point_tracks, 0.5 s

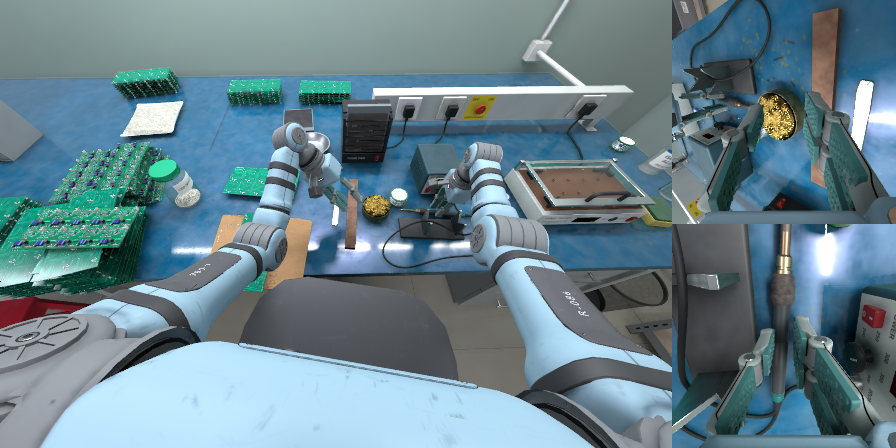R 333 -49 721, -1 45 90, 5 -89 45, 18. L 39 -69 634, 61 51 61, -78 24 58, 40. Camera 608, 0 -55 -84
0: (457.1, 185.5, 0.613)
1: (439.3, 212.9, 0.712)
2: (437.5, 202.5, 0.729)
10: (321.5, 171.3, 0.561)
11: (340.4, 201.9, 0.651)
12: (357.7, 195.5, 0.617)

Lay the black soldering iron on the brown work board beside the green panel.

0: (455.7, 185.4, 0.622)
1: (438.6, 213.8, 0.718)
2: (436.2, 201.3, 0.740)
10: (322.2, 170.9, 0.563)
11: (340.9, 201.5, 0.654)
12: (358.2, 195.2, 0.619)
